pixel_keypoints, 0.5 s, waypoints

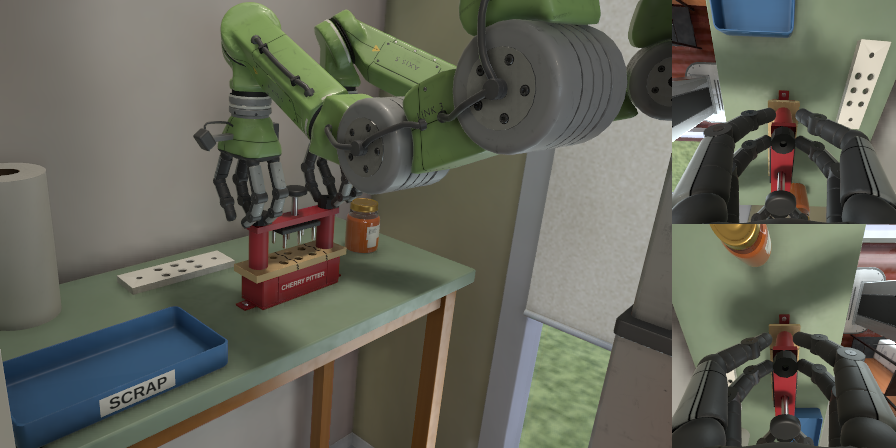R -4 -50 996, -5 94 33, 72 26 -64, 22, tips 18 -20 145, 18 18 145, -18 22 147, -18 -20 146. L -130 -14 874, -6 94 33, -71 -27 64, 21, tips 18 20 145, 18 -17 145, -18 -22 146, -18 21 146. Base. Camera 1246, 6 -94 -33

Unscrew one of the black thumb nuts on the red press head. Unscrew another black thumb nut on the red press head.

R490350504482454488493453520t500522489i500470484m500461478r500537479 L425368496417487477431487513t500478489i500529484m500539479r500461479 B500500500
